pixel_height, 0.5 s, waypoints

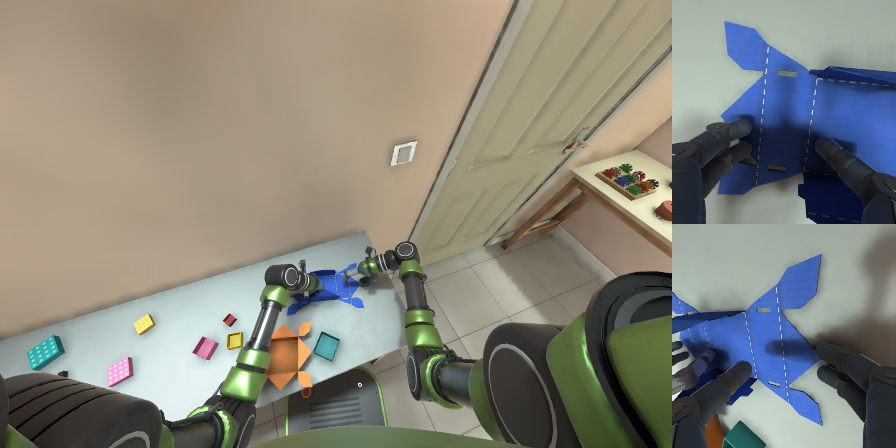R 70 865 366, -46 89 -5, 88 46 9, 60, tips 0 -39 145, 12 38 147, -12 39 146. L -116 880 330, -13 98 15, 99 11 12, 60, tips 0 38 145, 12 -38 147, -12 -38 147. Base. Camera 903, 0 81 59, 100 0 0

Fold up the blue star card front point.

R350280037500500499501t500500500i500500500m500500500 L304292014499500502502t500502502i500500500m500500500 B500500500
